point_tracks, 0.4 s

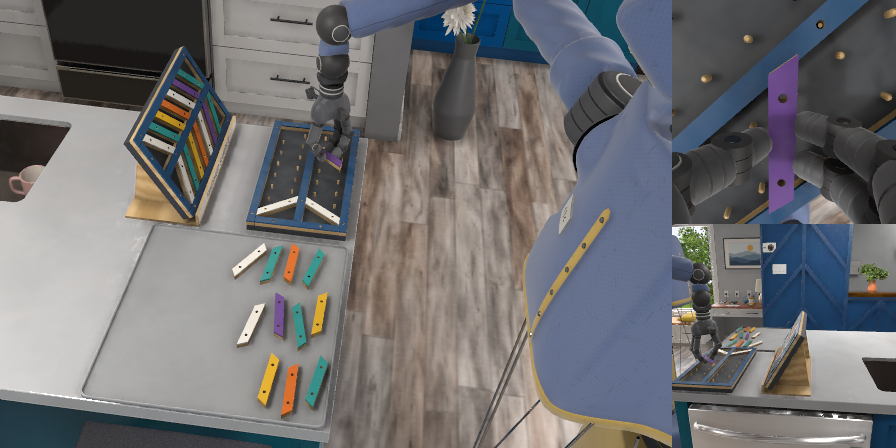R -22 -189 1917, -6 74 67, 76 -40 51, 14, tips 0 -20 177, 15 16 178, -15 17 178. Base. Camera 2149, 6 -74 -67
0: (329.0, 111.7, 1.837)
1: (321.7, 152.8, 1.908)
2: (331.7, 148.2, 1.926)
3: (0.000, -0.020, 0.177)
4: (0.015, 0.016, 0.178)
5: (-0.015, 0.017, 0.178)
base: (0.000, 0.000, 0.000)

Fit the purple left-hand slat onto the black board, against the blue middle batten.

0: (336.6, 103.8, 1.879)
1: (331.3, 143.3, 1.954)
2: (336.5, 140.3, 1.966)
3: (0.000, -0.006, 0.171)
4: (0.015, 0.005, 0.175)
5: (-0.015, 0.008, 0.174)
